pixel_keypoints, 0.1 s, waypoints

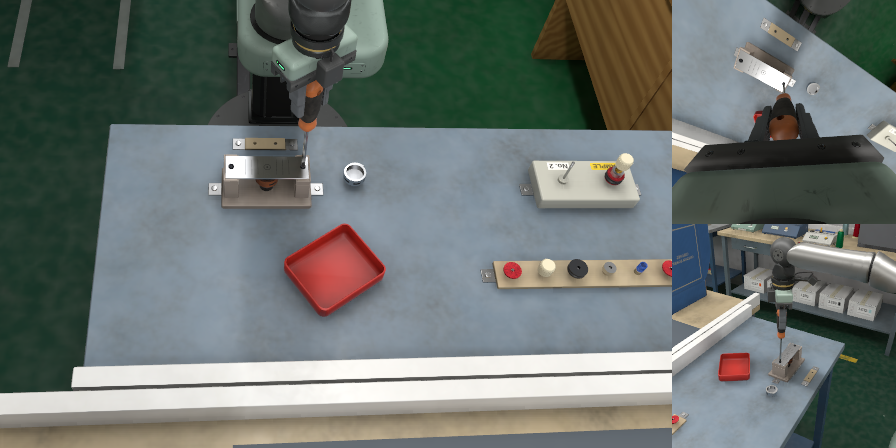R -38 -178 1092, -10 52 85, 79 -48 39, 33. Base. Camera 1067, 10 -52 -85

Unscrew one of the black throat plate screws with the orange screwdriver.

R480229502472325507475310497 B501500500
